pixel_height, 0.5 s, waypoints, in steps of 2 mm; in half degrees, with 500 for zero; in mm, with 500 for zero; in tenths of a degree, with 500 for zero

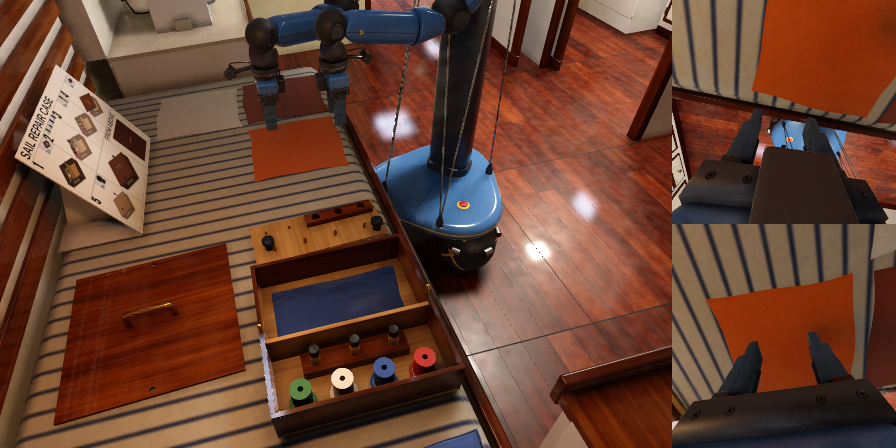R -220 651 1080, -7 100 -1, -23 -1 97, 59. L -38 633 1055, 0 100 -1, -26 0 96, 54. Base. Camera 1484, -5 70 71, 100 7 0

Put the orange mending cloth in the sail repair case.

R254118419502501490496 L327105421500505499500 B500500500
